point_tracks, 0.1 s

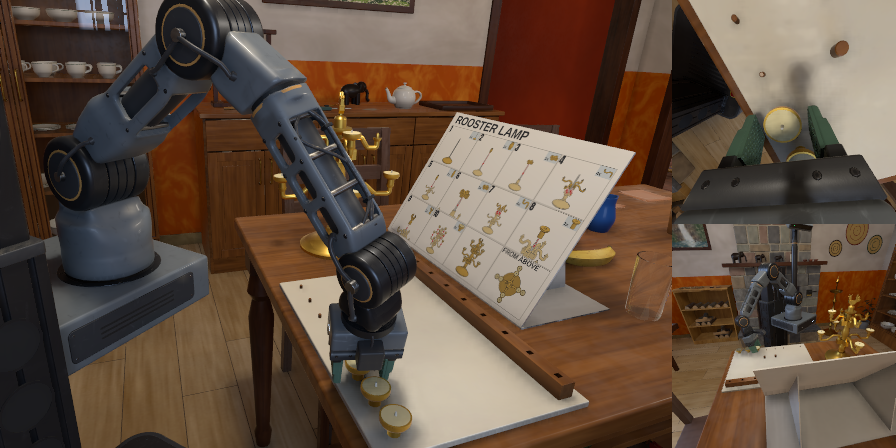R 33 199 669, -7 78 62, 99 0 11, 55. Base. Camera 1211, 4 -94 -35
0: (368.6, 307.6, 0.595)
1: (332.1, 365.8, 0.665)
2: (385.0, 364.1, 0.673)
base: (0.000, 0.000, 0.000)

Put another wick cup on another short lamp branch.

0: (368.5, 307.9, 0.595)
1: (346.3, 365.6, 0.668)
2: (371.0, 364.8, 0.672)
